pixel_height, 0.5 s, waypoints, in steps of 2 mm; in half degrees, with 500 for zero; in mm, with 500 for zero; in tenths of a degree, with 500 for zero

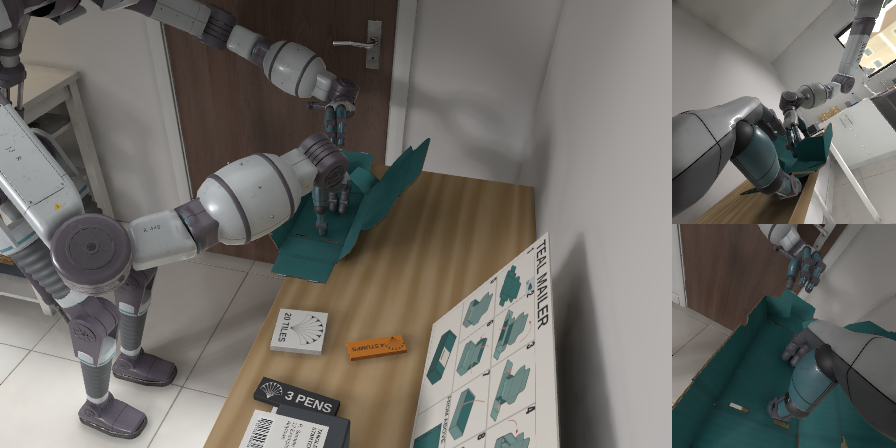R -2 770 1044, 0 100 0, 32 0 95, 75, tips 21 10 153, 30 106 154, 6 105 154. L 8 718 1281, -1 60 -80, 0 80 60, 81, tips 21 -7 153, 30 -108 155, 6 -108 155. Base. Camera 1593, 1 60 80, 100 -2 0

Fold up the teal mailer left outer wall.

R329220405500500501499t500502500i500501500m500501500 L337147456485519502498t500498500i500500500m500500500 B500500500
